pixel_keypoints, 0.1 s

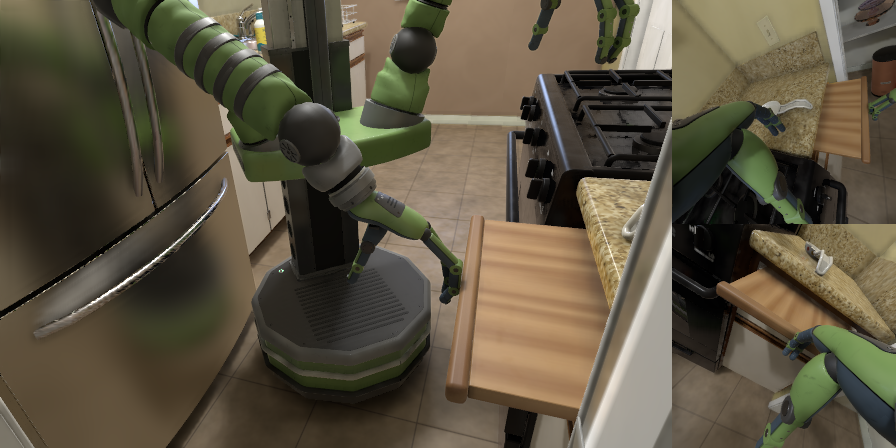R 89 87 627, 7 87 50, 94 10 -31, 118, tips 15 -28 141, 23 110 144, 6 110 144. L 346 -264 644, 7 87 49, -33 -44 83, 118, tips 15 27 141, 23 -110 144, 6 -110 144. Camera 1205, -7 -87 -49

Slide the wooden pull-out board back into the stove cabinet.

R586482482537582484633602482t500500500m500504499 L745117500695229500767244500
